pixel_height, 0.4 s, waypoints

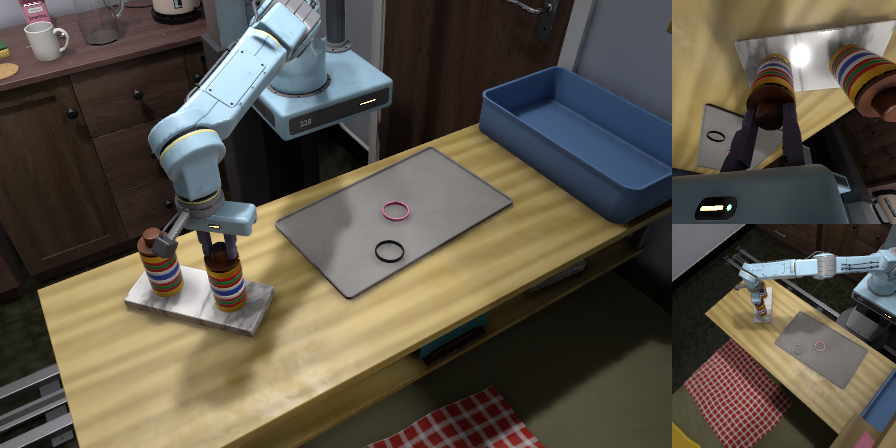R -206 629 630, 0 100 -1, -98 0 19, 28. Base. Camera 775, -1 68 74, 100 2 0

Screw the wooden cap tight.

R212246144500533500492 B500500500
